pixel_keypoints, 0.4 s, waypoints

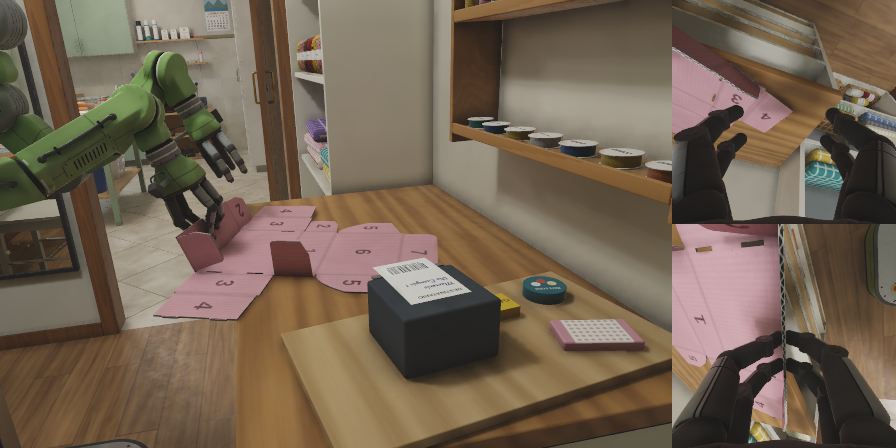R -249 8 970, 42 83 36, -90 33 29, 0, tips 18 -6 145, 18 6 147, -18 6 146, -18 -6 147. L -247 -125 1149, 46 81 37, -43 -16 89, 92, tips 18 54 147, 18 -54 147, -18 -54 147, -18 54 147. Base. Camera 1193, -6 -94 -32

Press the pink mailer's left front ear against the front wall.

R340427483376503497368509492t500524485i500462473m500463473r500538472 L319367486347422502364432506t500503500i500496500m500496500r500504500
